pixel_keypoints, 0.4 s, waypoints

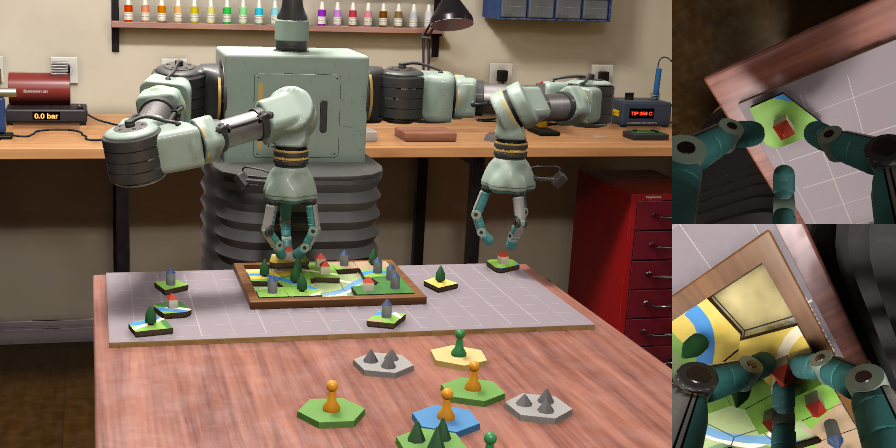R -82 45 1940, -3 97 23, 75 -13 65, 13, tips 0 -16 146, 12 7 145, -13 7 146. L 305 26 2030, -4 97 23, 33 23 -92, 36, tips 0 26 147, 22 -13 146, -22 -13 147. Base. Camera 1299, 3 -97 -23

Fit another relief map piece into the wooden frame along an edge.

R454436500448538502457536498t500507497i495498498m508492495 L671429501672530502660520500t500497500i499500501m503502500 B500500500
